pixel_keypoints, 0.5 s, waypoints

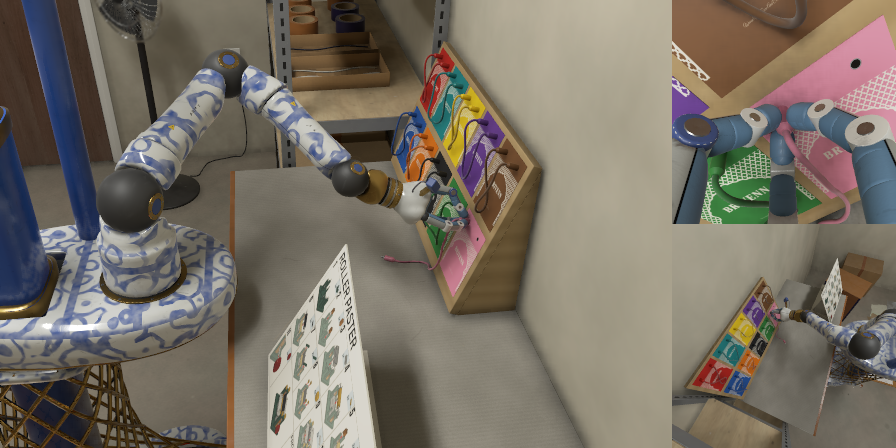R 256 -10 1396, 91 32 27, -35 93 9, 7, tips 0 -11 145, 10 5 145, -11 5 145. Base. Camera 963, -1 -82 -57

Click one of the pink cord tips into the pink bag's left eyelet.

R571463499623484499620497499t500510494i484492490m516494491 B500500500
